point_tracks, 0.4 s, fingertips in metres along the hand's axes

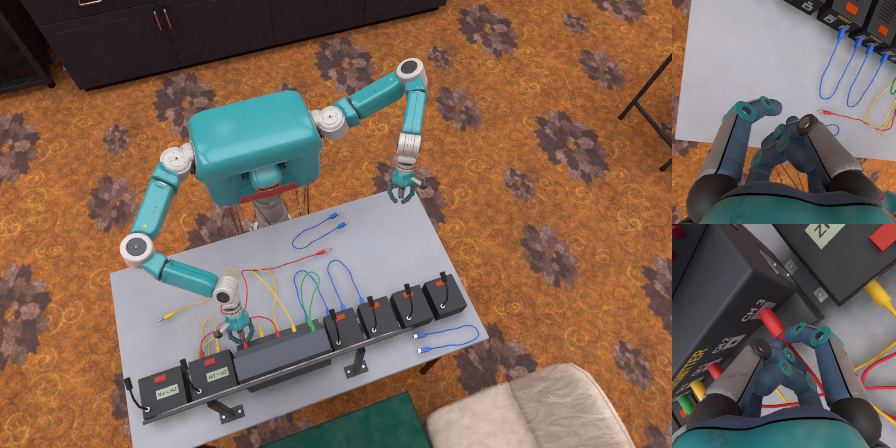R -305 388 1538, 17 85 49, -28 -44 85, 0, tips 0 18 96, 8 0 121, 0 -16 67, -7 0 121. L 219 -82 1594, -6 79 61, -8 61 -79, 0, tips 0 -18 95, 12 0 123, 0 16 67, -12 0 123. Base. Camera 1659, 1 -47 -88
0: (233.4, 312.1, 1.479)
1: (243.7, 341.4, 1.529)
2: (243.1, 337.5, 1.547)
3 thumb: (0.000, 0.018, 0.096)
4 index: (0.008, 0.000, 0.121)
5 middle: (0.000, -0.016, 0.067)
6 ring: (-0.007, 0.000, 0.121)
10: (403.7, 169.3, 1.520)
11: (398.7, 200.9, 1.586)
12: (398.6, 197.6, 1.601)
13 thumb: (0.000, -0.018, 0.095)
14 index: (0.012, 0.000, 0.123)
15 middle: (0.000, 0.016, 0.067)
16 ring: (-0.012, 0.000, 0.123)
base: (0.000, 0.000, 0.000)

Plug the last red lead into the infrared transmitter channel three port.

0: (234.5, 316.2, 1.472)
1: (244.9, 345.7, 1.522)
2: (244.2, 341.7, 1.539)
3 thumb: (0.000, 0.023, 0.085)
4 index: (-0.002, 0.000, 0.115)
5 middle: (0.000, -0.016, 0.075)
6 ring: (0.002, 0.000, 0.116)
10: (403.8, 169.5, 1.520)
11: (398.7, 201.1, 1.586)
12: (398.6, 197.8, 1.602)
13 thumb: (0.000, -0.023, 0.085)
14 index: (0.012, 0.000, 0.122)
15 middle: (0.000, 0.016, 0.075)
16 ring: (-0.012, 0.000, 0.122)
